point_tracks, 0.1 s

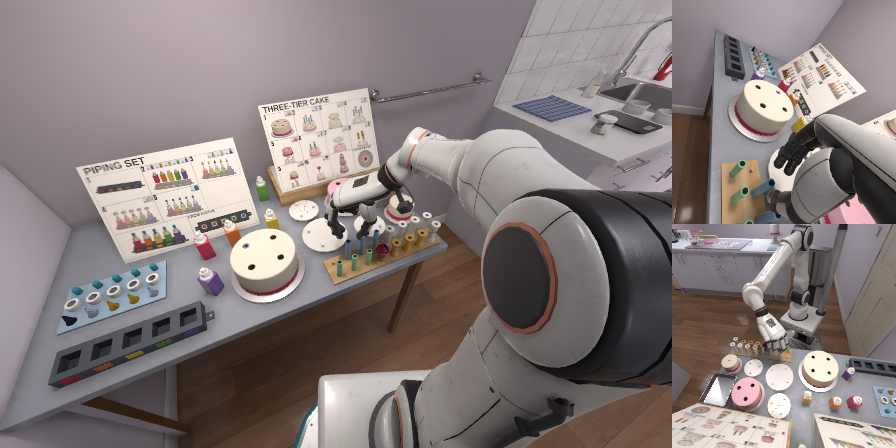R 40 23 714, 0 69 72, -96 -19 18, 33, tips 21 40 177, 34 94 178, 9 94 178, -14 58 94, -30 55 85. Base. Camera 1460, 0 -70 -72
0: (351.5, 198.6, 0.627)
1: (358.7, 233.1, 0.709)
2: (340.3, 229.3, 0.719)
3: (0.021, 0.040, 0.177)
4: (0.034, 0.094, 0.178)
5: (0.009, 0.094, 0.178)
6: (-0.014, 0.058, 0.094)
7: (-0.030, 0.055, 0.085)
base: (0.000, 0.000, 0.000)

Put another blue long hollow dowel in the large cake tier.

0: (350.7, 204.3, 0.640)
1: (356.3, 237.3, 0.722)
2: (341.8, 234.3, 0.731)
3: (0.021, 0.045, 0.177)
4: (0.034, 0.087, 0.178)
5: (0.009, 0.089, 0.178)
6: (-0.014, 0.058, 0.093)
